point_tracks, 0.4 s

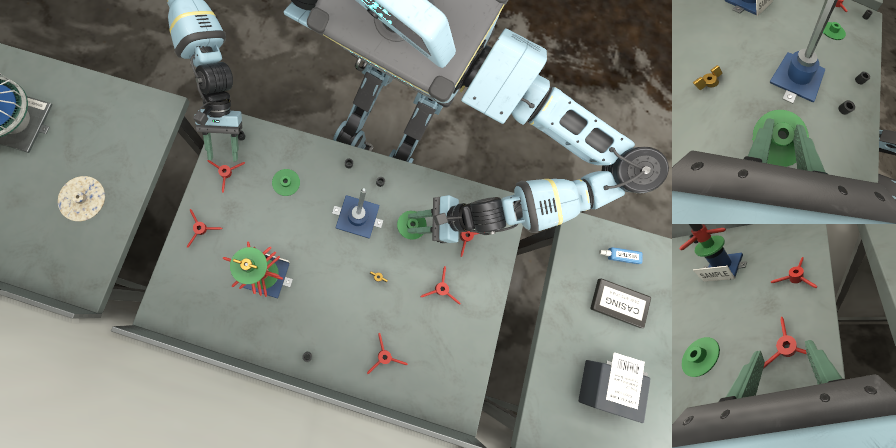R -311 -188 1164, -4 84 55, -100 -6 0, 58. L 206 -1 1128, -71 10 70, 7 -98 20, 29. Camera 1960, 0 -20 -98
0: (217.0, 111.9, 1.099)
1: (235.8, 155.5, 1.164)
2: (207.6, 153.9, 1.164)
10: (453.0, 217.8, 1.044)
11: (412.7, 213.6, 1.133)
12: (412.1, 231.4, 1.123)

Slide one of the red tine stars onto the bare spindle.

0: (217.1, 111.9, 1.099)
1: (235.8, 155.5, 1.164)
2: (207.7, 154.0, 1.164)
10: (456.9, 224.1, 0.954)
11: (413.4, 220.6, 1.042)
12: (412.1, 228.5, 1.038)
